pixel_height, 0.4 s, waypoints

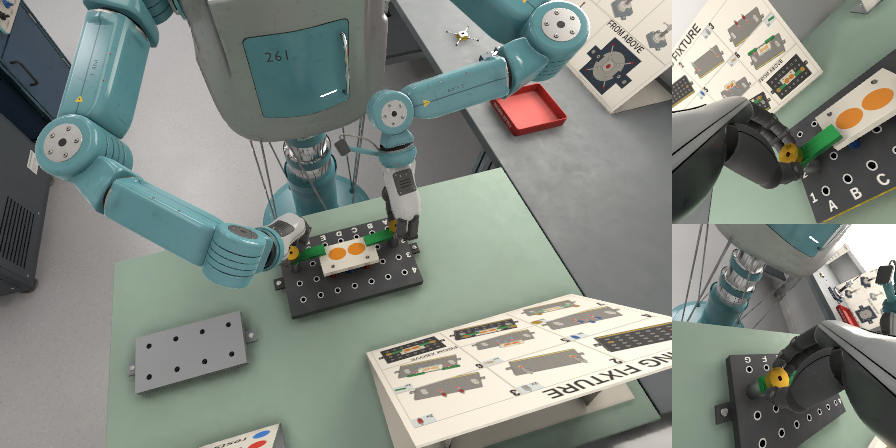R -112 627 305, 0 100 0, 50 1 86, 22, tips 14 28 124, 24 66 125, 6 64 125. L 91 627 360, 0 100 0, -35 0 94, 21, tips 15 -28 124, 23 -64 125, 7 -64 125. Base. Camera 719, -4 86 50, 100 4 0

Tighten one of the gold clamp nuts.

R289252092501590500484t503519494i499490497m500489496 L395225091501592500485t502477493i499510497m499511496 B500500500
